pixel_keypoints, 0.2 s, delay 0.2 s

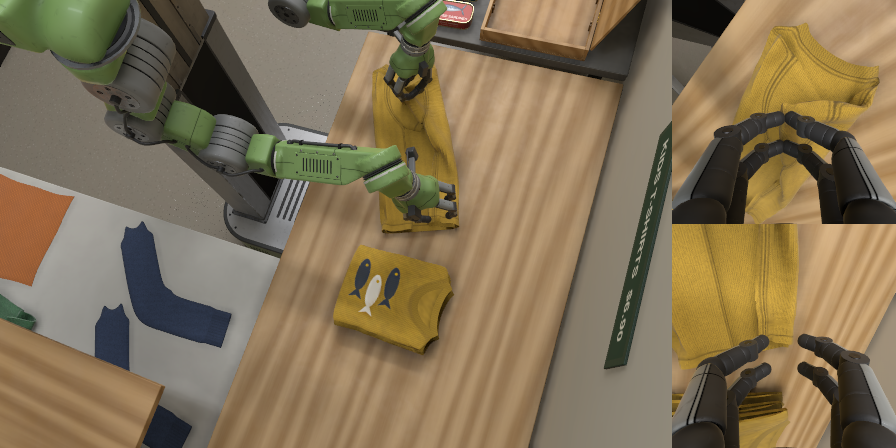R 213 -33 1216, 52 25 81, 85 -16 -50, 31, tips 19 -24 147, 18 23 147, -18 24 147, -18 -24 146. L 162 -309 1327, -1 39 92, 88 -44 19, 0, tips 19 8 144, 18 -7 143, -18 -5 143, -18 4 143. Base. Camera 2052, -17 -29 -94

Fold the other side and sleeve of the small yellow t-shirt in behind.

R576450500589479499609472501t500500500i500500500m500500500r500500500 L571247496570295497563300497t500475484i500534476m500532477r500469477 B500500500
